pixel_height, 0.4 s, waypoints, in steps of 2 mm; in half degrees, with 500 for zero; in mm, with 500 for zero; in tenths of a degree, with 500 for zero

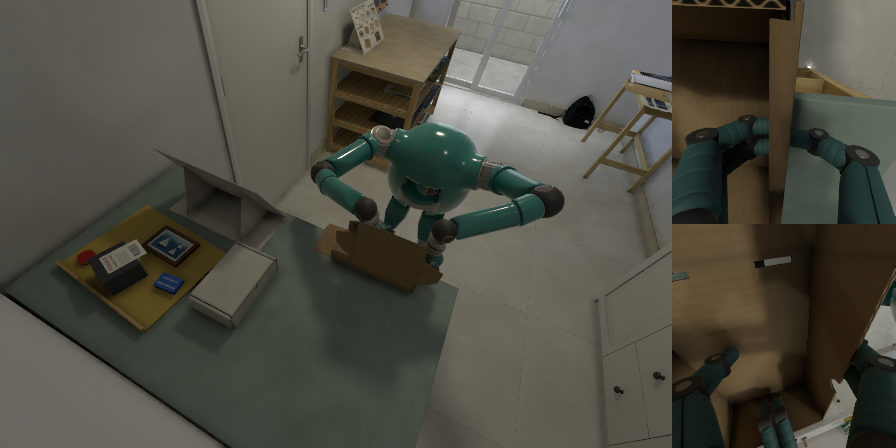R 235 908 687, 40 91 7, 46 -27 85, 101, tips 0 -59 145, 12 59 147, -12 58 146. L 353 930 590, -8 100 -4, 90 6 -43, 4, tips 0 10 128, 12 -11 129, -12 -11 129. Base. Camera 1794, 5 75 66, 100 -7 0

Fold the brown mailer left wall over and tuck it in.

R381249437505500499497t500502501i500500500m500498500 L415276426501500502496t500489493i500510495m500509496 B501500500
